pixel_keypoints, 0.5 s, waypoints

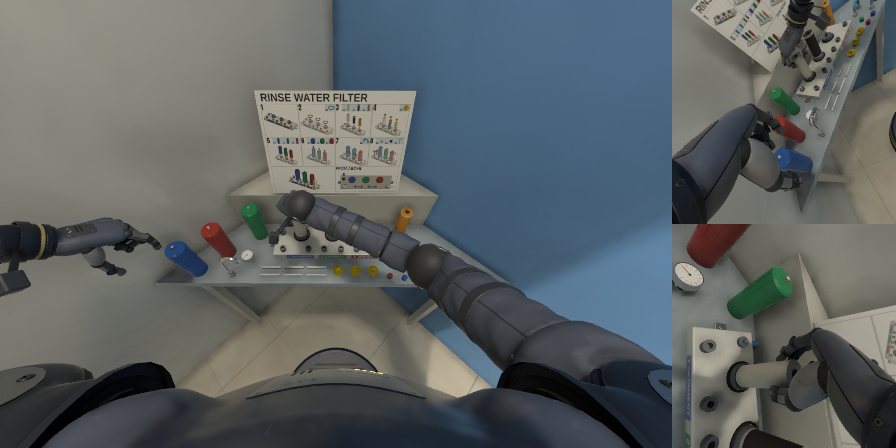R -129 -22 742, 21 33 92, -77 -53 36, 33, tips 15 22 124, 24 70 125, 7 71 125, -10 42 56, -22 42 51. L -444 76 503, 0 57 82, -62 64 -45, 43, tips 15 -8 125, 15 -86 126, 6 -44 74, -10 -40 66, -21 -39 60. Base. Head 0 55. Camera 737, 0 -57 -82

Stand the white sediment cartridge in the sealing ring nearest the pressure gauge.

R445466501468497497454481505t500491500i500510500m500510500r500499502l500499501 L255505500290562503315536497t500500500i500500500m500500500r500500500l500500500 B500500500
